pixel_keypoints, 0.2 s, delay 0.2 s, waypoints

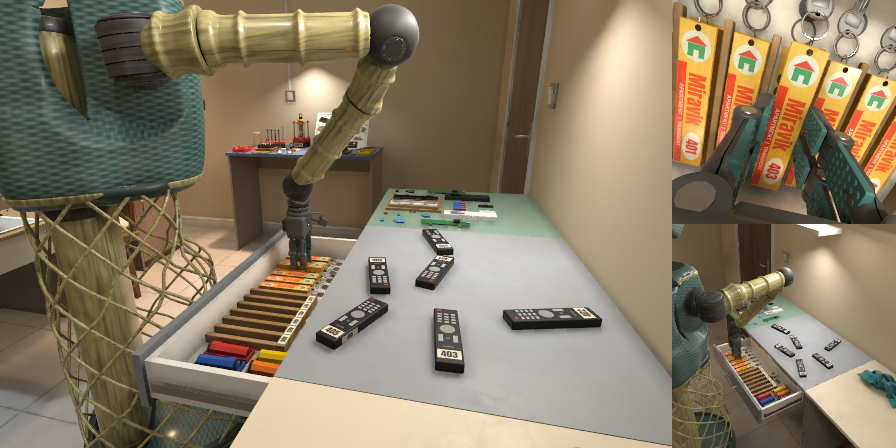R -107 110 1220, 1 95 32, -27 31 -91, 30. Base. Camera 1214, -1 -95 -31

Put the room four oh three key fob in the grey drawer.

R463499505466551502461558509
